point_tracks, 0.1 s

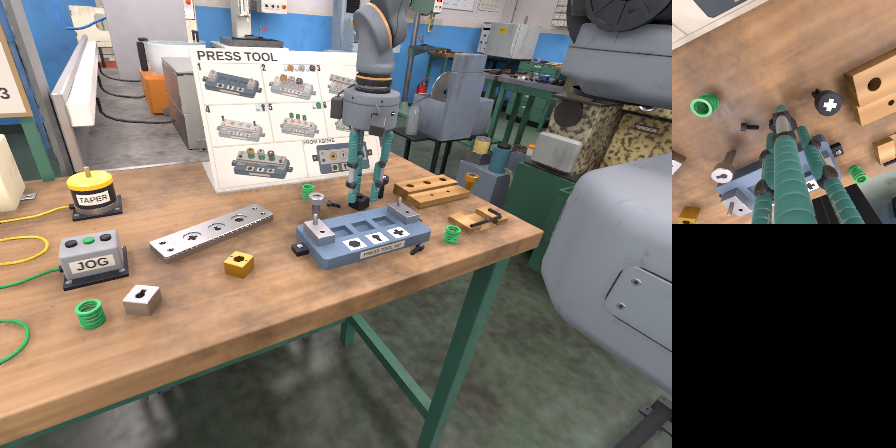R 51 -65 725, -7 86 50, 69 -32 65, 38. Camera 335, 7 -86 -50
0: (366.5, 133.1, 0.665)
1: (350.6, 194.9, 0.706)
2: (368.9, 187.5, 0.743)

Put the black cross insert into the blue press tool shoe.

0: (367.7, 130.4, 0.659)
1: (353.1, 192.1, 0.704)
2: (368.5, 186.1, 0.735)
